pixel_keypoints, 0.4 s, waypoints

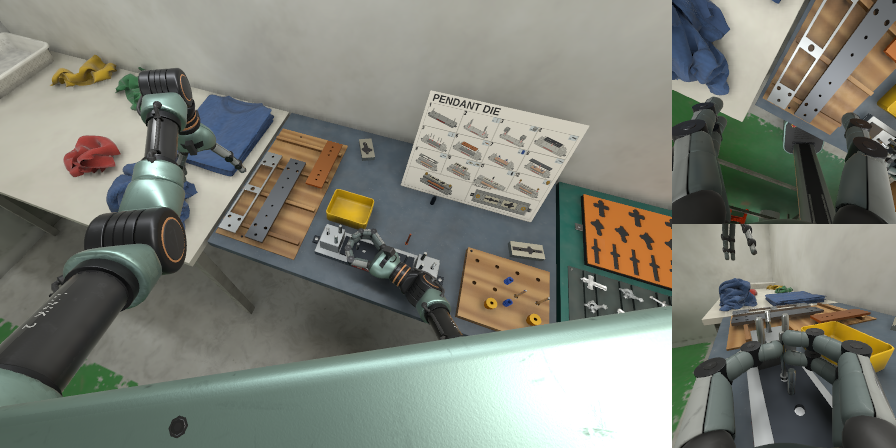R 41 39 816, -76 -55 35, 65 -67 36, 0, tips 0 -10 130, 12 7 131, -12 6 131. L -319 -136 759, 0 50 86, 99 -12 7, 126, tips 0 75 145, 12 -74 147, -12 -74 147. Base. Camera 807, 0 -50 -87

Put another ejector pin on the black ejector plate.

R549560503t500506496i500495497m500495497 L356367500 B500500500
